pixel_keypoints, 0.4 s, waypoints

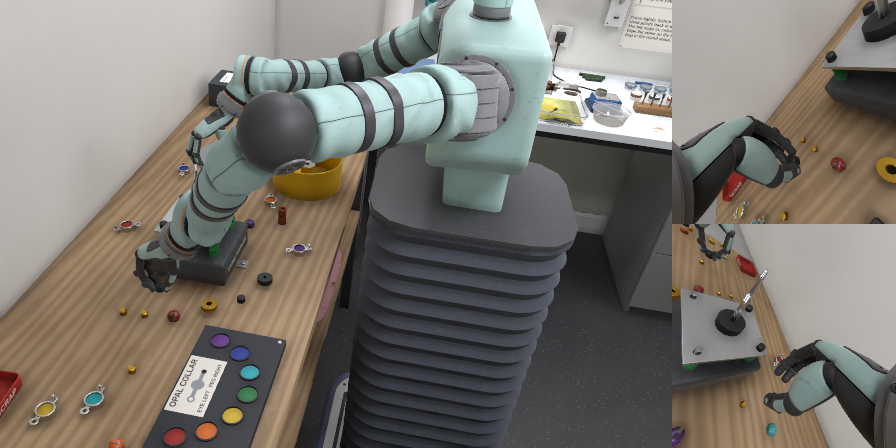R -266 -133 1328, -8 82 57, -91 18 -38, 25, tips 13 21 104, 20 57 105, 5 58 105. L -302 104 1077, -8 82 56, 95 24 -21, 8, tips 13 -28 104, 21 -50 105, 5 -48 105. Base. Camera 822, 7 -82 -57

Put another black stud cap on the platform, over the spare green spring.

R373326503387402504364406502t500500501i500500500m500500500 L379427583385513578377508579t500490497i499505498m501504499 B500500500
